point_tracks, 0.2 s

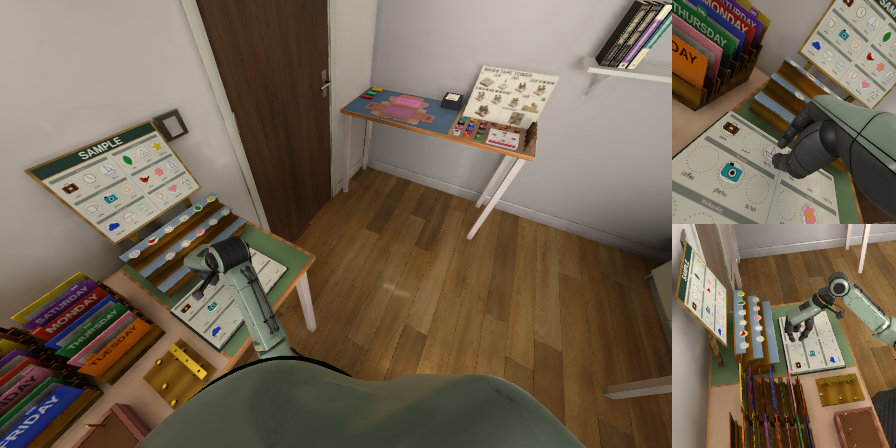R -396 170 733, -15 64 76, -86 -46 22, 3, tips 20 40 148, 22 70 150, 8 53 90, -13 48 80. Base. Camera 722, 0 -67 -75
0: (196.6, 257.4, 0.642)
1: (210.8, 279.5, 0.730)
2: (205.4, 275.7, 0.735)
3: (0.020, 0.040, 0.148)
4: (0.022, 0.070, 0.150)
5: (0.008, 0.053, 0.090)
6: (-0.013, 0.048, 0.080)
base: (0.000, 0.000, 0.000)

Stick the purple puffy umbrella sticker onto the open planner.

0: (196.5, 253.5, 0.633)
1: (205.3, 274.4, 0.722)
2: (200.0, 270.9, 0.724)
3: (0.020, 0.042, 0.148)
4: (0.022, 0.069, 0.150)
